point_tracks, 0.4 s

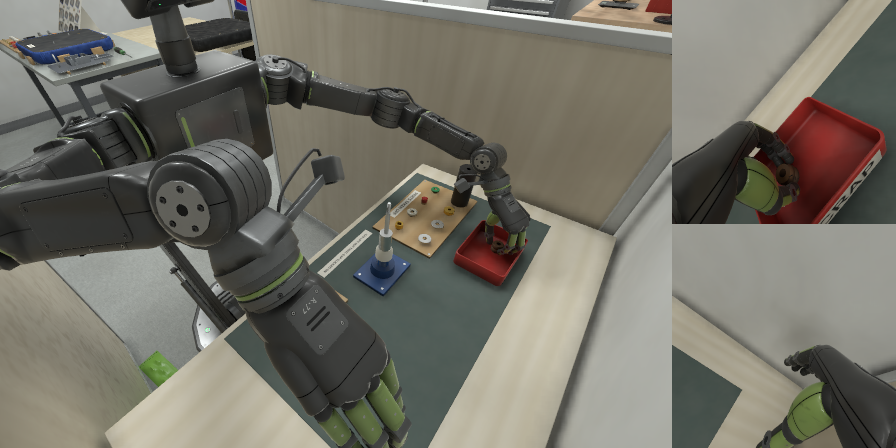R 8 156 324, 3 73 68, 77 42 -48, 96, tips 15 -12 123, 21 106 124, 4 106 125, -13 107 122, -28 104 102. L 410 54 835, 4 74 67, -52 -56 65, 24, tips 15 -26 124, 24 -64 125, 6 -67 125, -10 -42 57, -22 -42 52. Base. Camera 645, -3 -73 -68
0: (342.2, 315.9, 0.242)
1: (301.3, 345.9, 0.352)
2: (393.7, 424.0, 0.296)
3: (0.015, -0.012, 0.123)
4: (0.021, 0.106, 0.124)
5: (0.004, 0.106, 0.125)
6: (-0.013, 0.107, 0.122)
7: (-0.028, 0.104, 0.102)
10: (511.4, 207.5, 0.755)
11: (489.3, 239.0, 0.850)
12: (503.9, 249.5, 0.821)
13: (0.015, -0.026, 0.124)
14: (0.024, -0.064, 0.125)
15: (0.006, -0.067, 0.125)
16: (-0.010, -0.042, 0.057)
17: (-0.022, -0.042, 0.052)
base: (0.000, 0.000, 0.000)

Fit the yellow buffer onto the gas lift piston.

0: (341.9, 315.7, 0.242)
1: (301.3, 345.8, 0.352)
2: (393.7, 423.8, 0.296)
10: (520.6, 186.1, 0.715)
11: (494.4, 220.4, 0.813)
12: (514.0, 233.4, 0.777)
13: (0.015, -0.021, 0.124)
14: (0.024, -0.072, 0.125)
15: (0.006, -0.072, 0.125)
16: (-0.010, -0.041, 0.061)
17: (-0.021, -0.039, 0.058)
